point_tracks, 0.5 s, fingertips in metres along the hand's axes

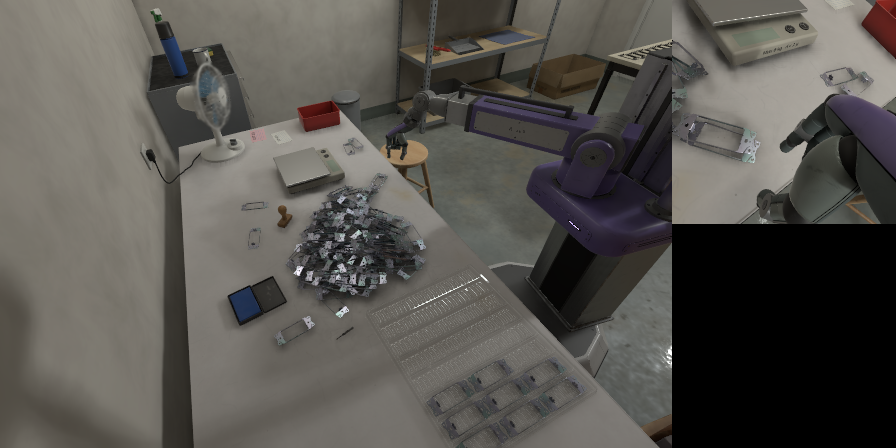R 232 -267 1336, 7 91 40, -73 -22 64, 24, tips 15 18 122, 15 77 123, 6 36 87, -8 31 78, -18 32 70. Base. Camera 819, -9 -73 -68
0: (394.3, 123.1, 1.288)
1: (399.1, 155.3, 1.322)
2: (389.6, 154.2, 1.350)
3 thumb: (0.015, 0.018, 0.122)
4 index: (0.015, 0.077, 0.123)
5 middle: (0.006, 0.036, 0.087)
6 ring: (-0.008, 0.031, 0.078)
7 little: (-0.018, 0.032, 0.070)
base: (0.000, 0.000, 0.000)

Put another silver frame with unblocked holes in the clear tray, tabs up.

0: (380.2, 132.6, 1.243)
1: (389.4, 161.1, 1.311)
2: (379.6, 159.2, 1.335)
4 index: (0.015, 0.078, 0.123)
5 middle: (0.006, 0.036, 0.086)
6 ring: (-0.008, 0.031, 0.077)
7 little: (-0.018, 0.032, 0.071)
